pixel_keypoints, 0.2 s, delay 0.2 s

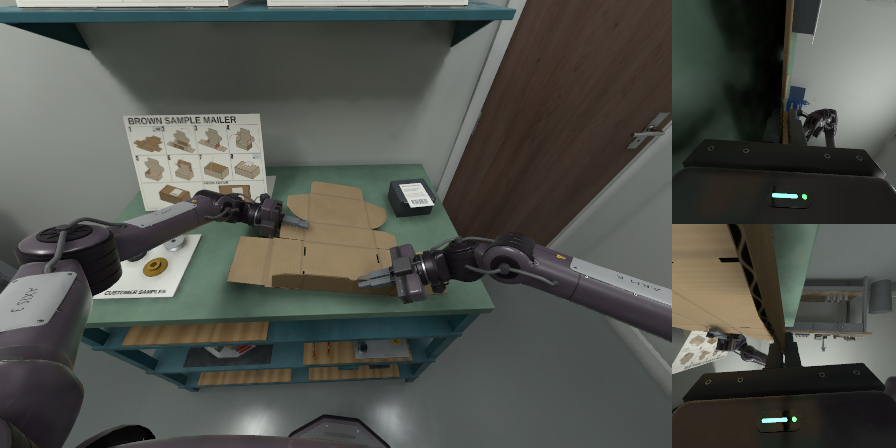R 64 130 544, -89 29 35, 2 79 -61, 3. L -91 10 699, 97 25 7, 23 -68 -69, 10. Base. Head 6 46. Camera 576, 0 -69 -72

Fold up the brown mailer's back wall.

R581567502527580496528591504 L427488500468500505467507495 B500500500
